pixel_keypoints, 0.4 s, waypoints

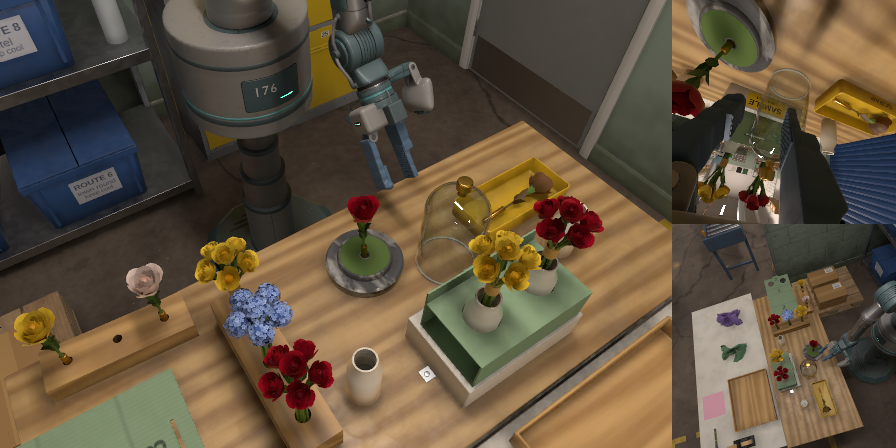R 135 -98 997, 40 87 27, 77 -48 41, 48. Base. Camera 883, -1 -63 -78

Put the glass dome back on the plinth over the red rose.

R600277358615393355644362361 B500500500
